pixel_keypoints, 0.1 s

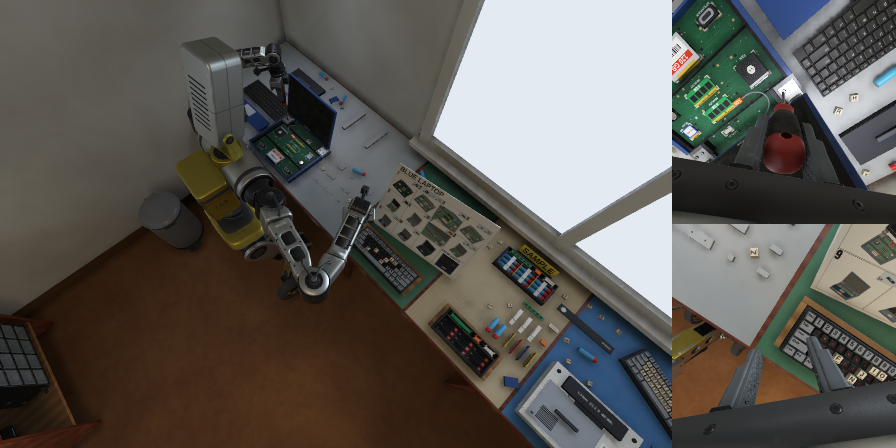R 82 -16 1207, 3 16 99, 100 3 -4, 48. L -247 -591 1454, 1 41 91, 16 -90 40, 33. Base. Camera 1268, -2 -41 -91

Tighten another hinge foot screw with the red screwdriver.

R522483500 L441276504447303502444313506 B500500500
